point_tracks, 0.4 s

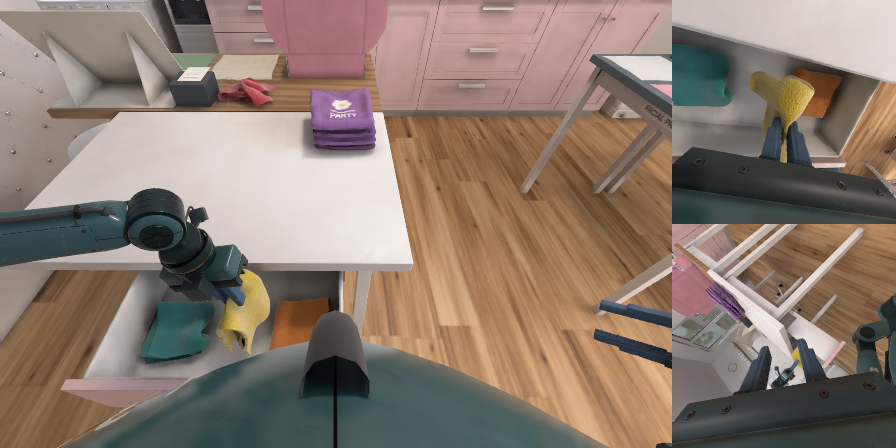R 404 146 436, -70 -14 69, -1 98 19, 37. L -179 131 515, 20 65 73, 98 -12 -16, 9. Base. Head 0 49. Camera 1289, 0 -66 -75
0: (741.1, 358.6, 0.353)
1: (610.4, 303.2, 0.431)
2: (603.1, 338.6, 0.442)
10: (195.4, 258.8, 0.428)
11: (240.8, 296.7, 0.513)
12: (225.4, 298.0, 0.517)
base: (0.000, 0.000, 0.000)
head: (-0.002, 0.852)

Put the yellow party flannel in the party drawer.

10: (196.0, 259.8, 0.428)
11: (227.0, 298.5, 0.518)
12: (212.6, 298.4, 0.518)
